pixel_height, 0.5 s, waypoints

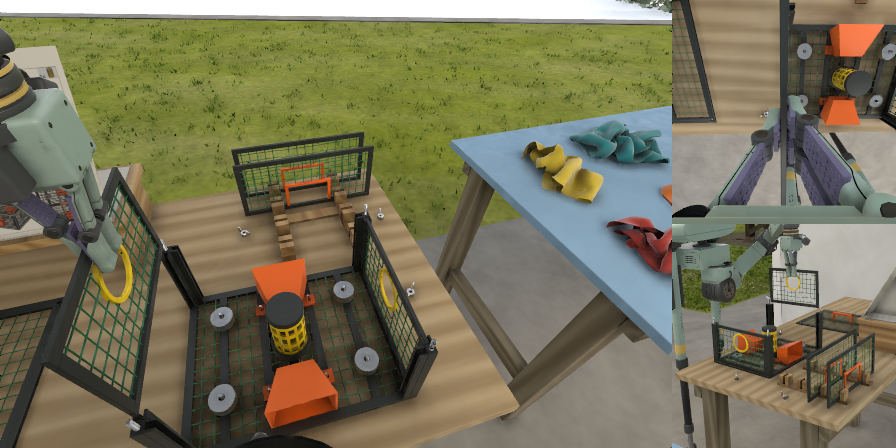R -242 241 217, -1 100 4, 97 0 25, 5. Base. Head -24 44. Camera 550, 0 69 72, 100 0 0

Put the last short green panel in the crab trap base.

R102253297500500500495 B500500500 E499500
